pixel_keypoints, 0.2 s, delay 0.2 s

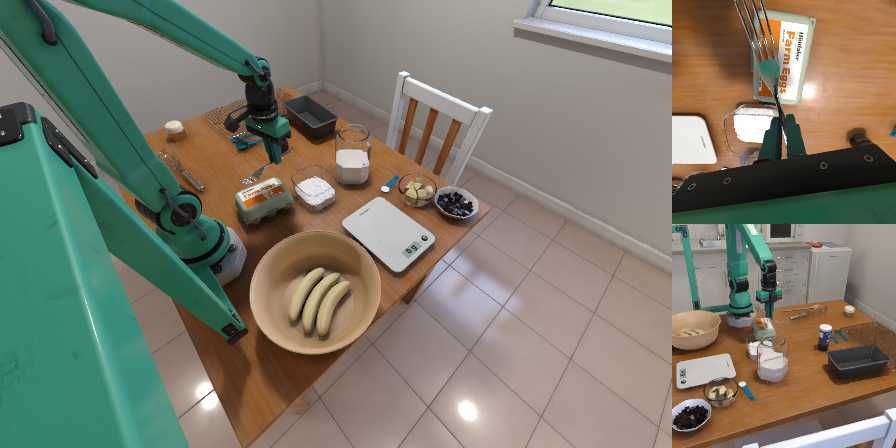R -169 -182 688, 0 61 79, -82 -45 36, 8. Camera 1330, 0 -62 -79

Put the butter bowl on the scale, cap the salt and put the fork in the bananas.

R454382379462447395459441397
